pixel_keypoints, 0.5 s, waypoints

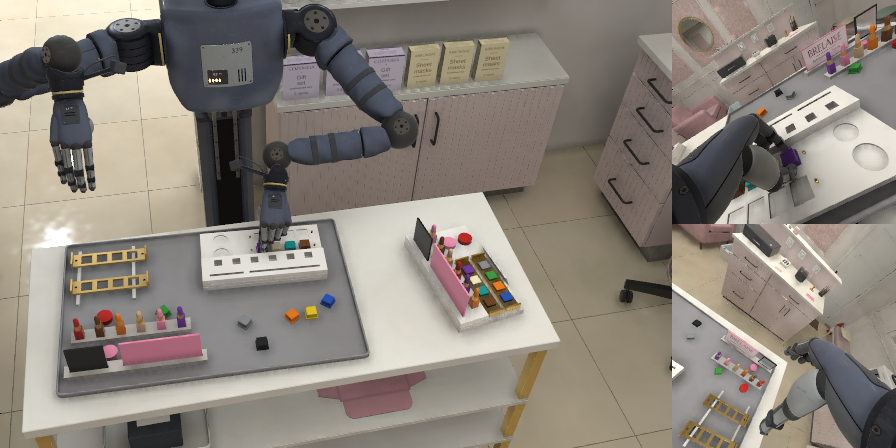R -496 -116 1576, -5 70 71, 22 70 -68, 96, tips 15 -12 123, 21 106 124, 4 106 125, -13 107 122, -28 104 102. L -182 50 1954, -20 83 52, -16 -56 82, 11, tips 16 -28 124, 15 -64 126, 7 -45 63, -10 -43 55, -22 -42 50. Base. Camera 1468, 5 -70 -71

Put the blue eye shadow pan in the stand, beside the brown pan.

R242341500 L435461493427514496429529491t500508501i500490500m500502507r500501503l500501503 B500500500
